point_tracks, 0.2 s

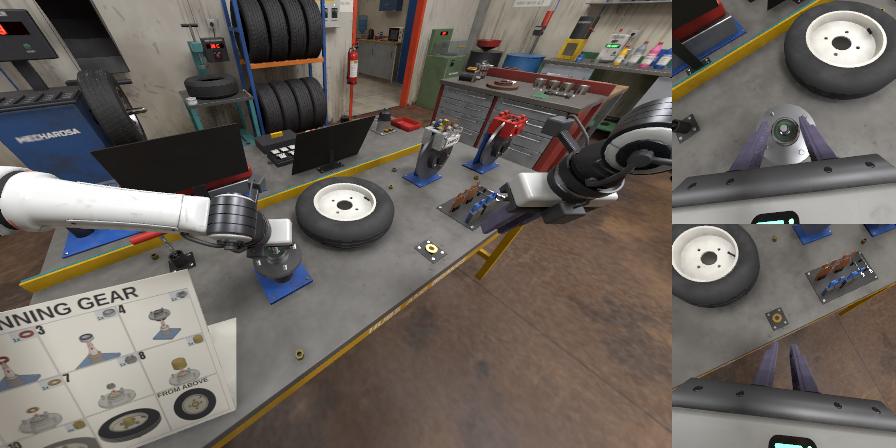R 339 6 478, 1 38 93, 100 -1 0, 22. L -155 53 569, -4 23 97, 100 -5 5, 56. Base. Head 0 43. Camera 1366, 0 -73 -68
0: (541.8, 198.7, 0.367)
1: (484.1, 225.8, 0.478)
2: (503.9, 225.7, 0.478)
10: (260.3, 235.5, 0.452)
11: (288.9, 242.9, 0.571)
12: (258.6, 244.5, 0.567)
base: (0.000, 0.000, 0.000)
head: (-0.001, 0.749)

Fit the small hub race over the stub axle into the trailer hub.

10: (260.3, 233.3, 0.450)
11: (289.1, 241.3, 0.568)
12: (258.7, 242.9, 0.565)
